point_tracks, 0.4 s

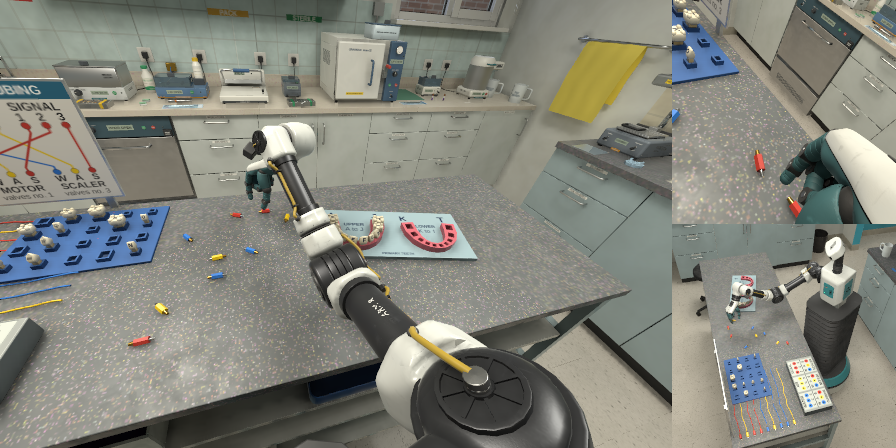R -218 -67 717, -22 85 48, -72 -47 51, 30, tips 15 16 124, 15 78 126, 6 44 74, -10 40 66, -22 39 59. Base. Head -46 35. Camera 1385, 7 -77 -63
0: (259.5, 156.6, 0.660)
1: (261.3, 202.8, 0.704)
2: (251.0, 195.1, 0.730)
3: (0.015, 0.016, 0.124)
4: (0.015, 0.078, 0.126)
5: (0.006, 0.044, 0.074)
6: (-0.010, 0.040, 0.066)
7: (-0.022, 0.039, 0.059)
base: (0.000, 0.000, 0.000)
head: (-0.799, 0.618)

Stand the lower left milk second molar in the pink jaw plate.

0: (220.7, 159.6, 0.647)
1: (221.7, 206.1, 0.691)
2: (216.3, 197.1, 0.722)
6: (-0.010, 0.040, 0.065)
7: (-0.021, 0.039, 0.058)
